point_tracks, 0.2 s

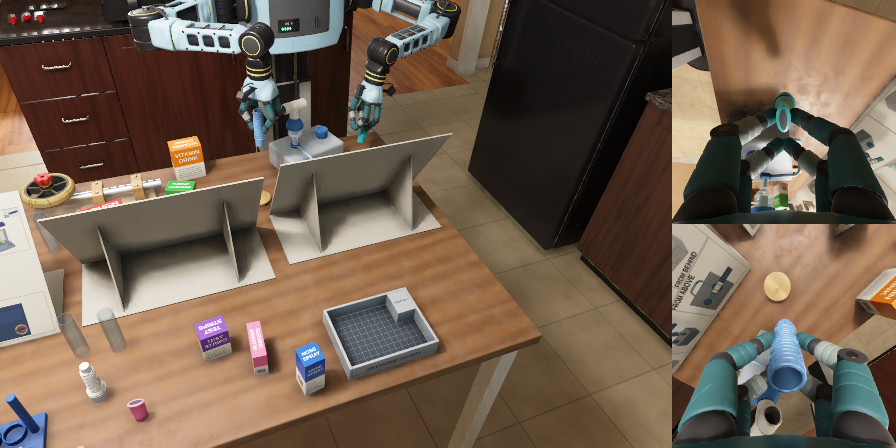R -191 -261 1293, -3 75 66, -91 -30 30, 18, tips 19 -16 131, 19 19 130, -19 3 129, -19 -7 129. L 72 -295 1480, -26 83 50, 54 55 -64, 7, tips 19 11 130, 19 -12 131, -19 -6 130, -19 5 130. Base. Camera 1731, 3 -75 -66
0: (258.7, 80.2, 1.213)
1: (268.2, 125.1, 1.287)
2: (255.5, 121.5, 1.298)
3: (0.019, -0.016, 0.131)
4: (0.019, 0.019, 0.130)
5: (-0.019, 0.003, 0.129)
6: (-0.019, -0.007, 0.129)
10: (371.1, 85.9, 1.420)
11: (361.6, 126.5, 1.471)
12: (356.5, 122.6, 1.488)
13: (0.019, 0.011, 0.130)
14: (0.019, -0.012, 0.131)
15: (-0.019, -0.006, 0.130)
16: (-0.019, 0.005, 0.130)
base: (0.000, 0.000, 0.000)

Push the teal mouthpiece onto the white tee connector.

0: (258.7, 80.3, 1.213)
1: (265.6, 124.5, 1.289)
2: (257.9, 122.3, 1.296)
3: (0.019, -0.001, 0.125)
4: (0.019, -0.006, 0.119)
5: (-0.019, -0.016, 0.117)
6: (-0.019, 0.013, 0.118)
10: (372.6, 79.2, 1.421)
11: (356.4, 118.7, 1.457)
12: (352.5, 115.9, 1.469)
13: (0.019, -0.002, 0.124)
14: (0.019, 0.009, 0.121)
15: (-0.019, 0.012, 0.120)
16: (-0.019, -0.013, 0.120)
